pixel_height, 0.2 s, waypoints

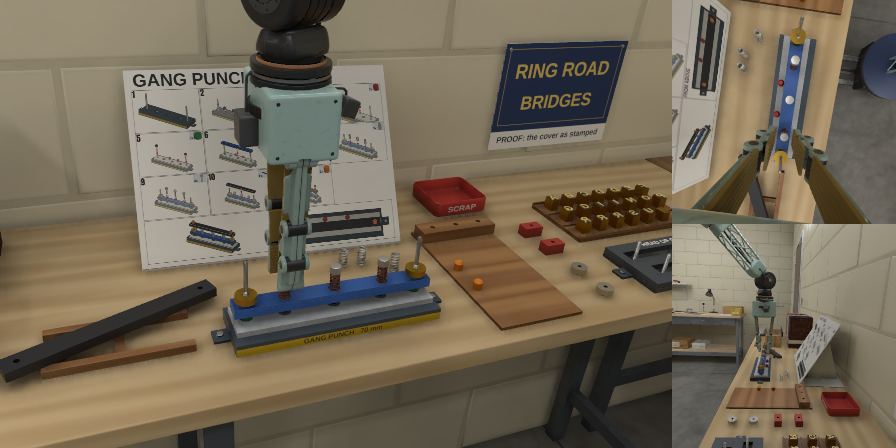R -39 432 683, 0 100 0, 35 0 -94, 32. Camera 533, 3 48 88, 100 -6 0

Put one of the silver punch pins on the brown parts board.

R285263100500500500468
